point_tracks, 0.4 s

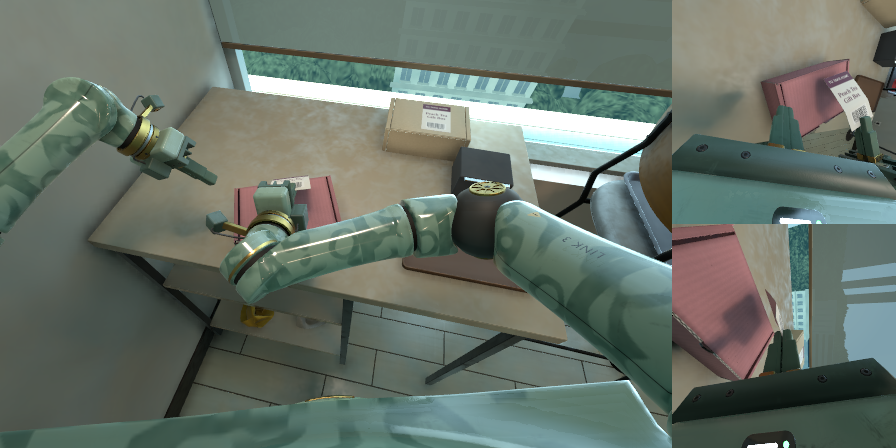R -85 -62 551, 6 -56 83, -6 -83 -55, 0. L -253 -91 596, 52 36 78, 84 -4 -54, 0. Base. Camera 582, 0 -57 -82
0: (273.8, 226.3, 0.452)
1: (289.5, 194.4, 0.557)
2: (287.9, 184.7, 0.546)
10: (147.6, 143.2, 0.503)
11: (211.1, 176.6, 0.590)
12: (205.0, 177.8, 0.601)
base: (0.000, 0.000, 0.000)

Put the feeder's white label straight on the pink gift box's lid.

0: (264.4, 228.0, 0.450)
1: (281.1, 195.8, 0.555)
2: (279.2, 186.0, 0.544)
10: (147.7, 143.2, 0.503)
11: (211.2, 176.6, 0.591)
12: (205.0, 177.9, 0.601)
